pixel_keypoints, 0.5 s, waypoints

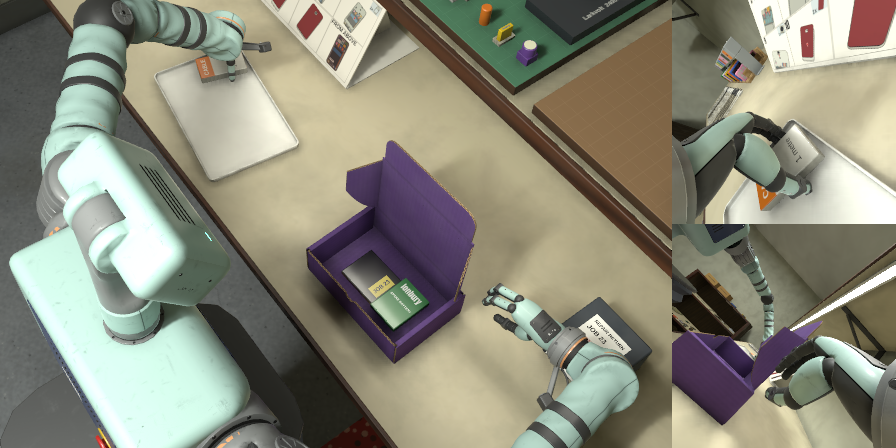R 248 134 1312, -48 -9 87, -46 -82 -34, 22, tips 13 22 104, 18 57 106, 4 56 106. L -222 -330 1724, 0 53 85, 29 81 -51, 61, tips 13 -3 105, 17 -76 105, 3 -76 105. Base. Camera 1312, 0 -52 -85

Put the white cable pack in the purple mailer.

R710650500663644500651609499t500501500i501500500m500500500 L385195500396278502387241499t500496500i500505500m500505500 B500500500
